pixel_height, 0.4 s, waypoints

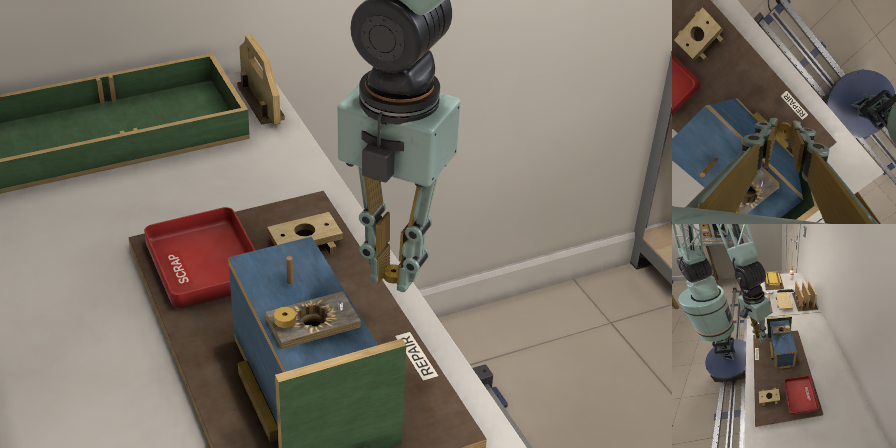R 70 908 1066, 0 100 -1, 88 -1 -48, 24. Camera 1094, 0 62 78, 100 0 0

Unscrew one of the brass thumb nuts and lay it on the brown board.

R392311107501562500486
